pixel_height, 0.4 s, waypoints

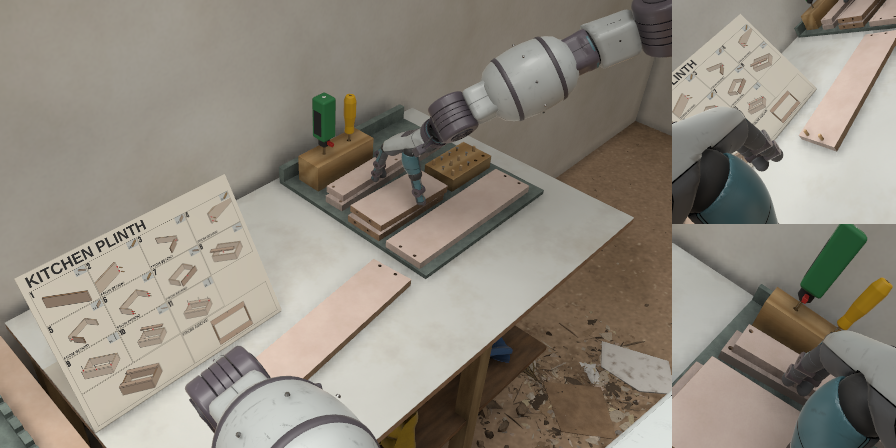R 151 1002 1361, 1 100 -1, -67 2 74, 113, tips 21 -7 154, 33 127 154, 9 127 155. L -133 911 646, 0 100 0, 30 0 -95, 119, tips 22 14 152, 30 -130 154, 6 -130 154. Base. Camera 1078, 0 63 77, 100 0 0

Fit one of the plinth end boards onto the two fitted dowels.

R398193050501500502499t500501500i500499500m500499500 L244422168500500500500 B500500500
